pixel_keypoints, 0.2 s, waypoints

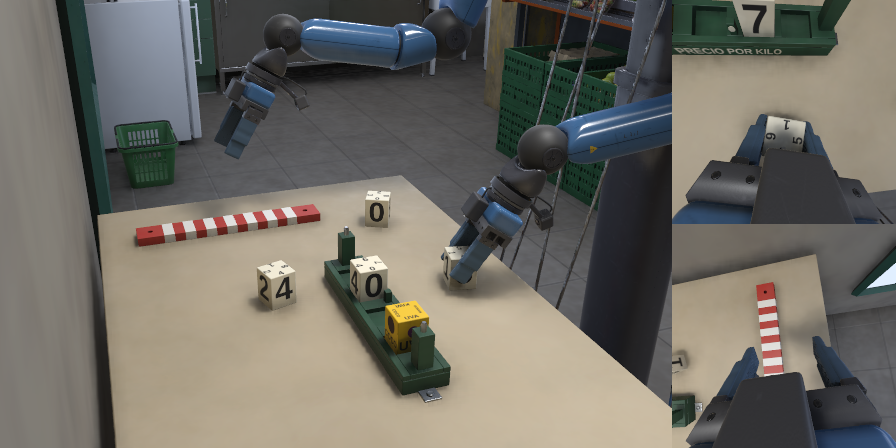R -200 -148 1346, -47 87 15, -36 -35 87, 78. L 191 65 1149, -53 79 31, -11 -42 90, 48. Base. Camera 579, -1 -91 -42

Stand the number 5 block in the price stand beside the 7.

R421294500399390500387370500 L660462493611540491617563501 B500500500
